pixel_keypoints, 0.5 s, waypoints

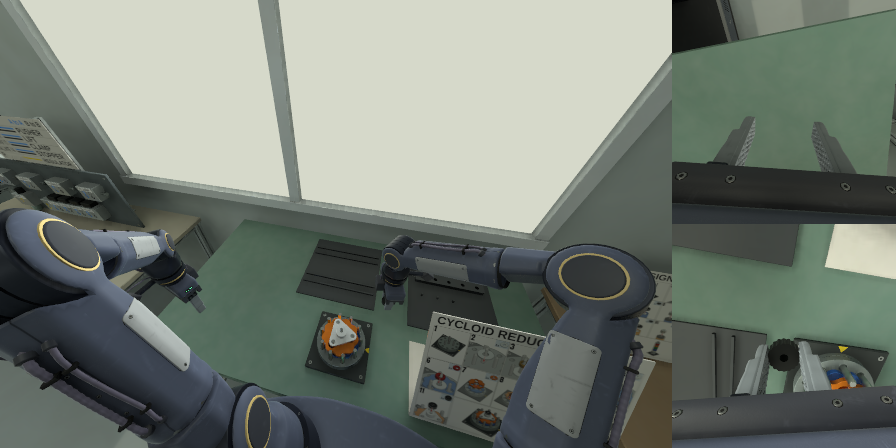R 158 239 697, 0 76 65, -1 65 -76, 30. L -406 221 634, 0 76 65, -87 -32 37, 60. Base. Camera 762, 0 -76 -65

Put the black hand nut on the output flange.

R521597405517627401519637432 L337576500 B500500500
